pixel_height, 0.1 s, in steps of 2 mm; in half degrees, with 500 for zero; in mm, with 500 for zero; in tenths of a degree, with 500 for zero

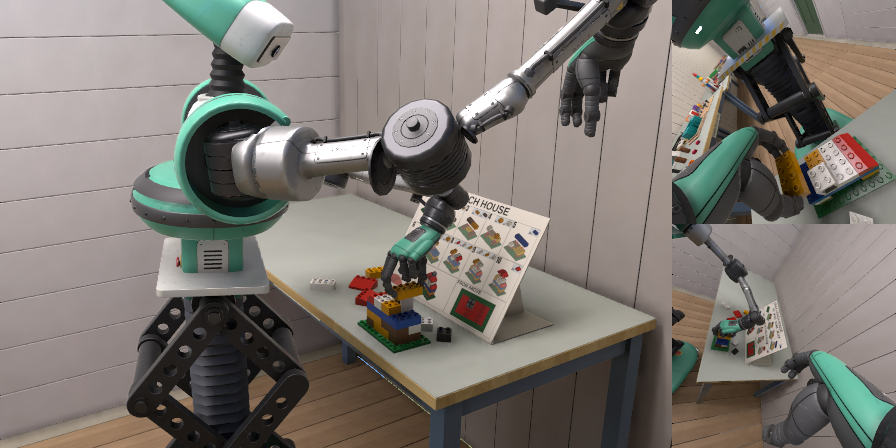R 361 139 946, 0 100 1, 7 -1 100, 77, tips 15 1 124, 24 93 125, 6 92 125, -10 40 66, -22 39 59. L 141 532 1259, 0 100 0, 88 0 47, 58, tips 15 -8 124, 24 -80 126, 6 -80 125, -10 -43 56, -22 -42 51. Base. Camera 1426, 0 30 96, 100 1 0

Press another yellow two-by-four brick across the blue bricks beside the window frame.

R579121644500500500501t500500500i500501500m500500500r500500500l501500499 L404292440501499500485t503467494i498516497m499515496r500500500l500500500 B500500500
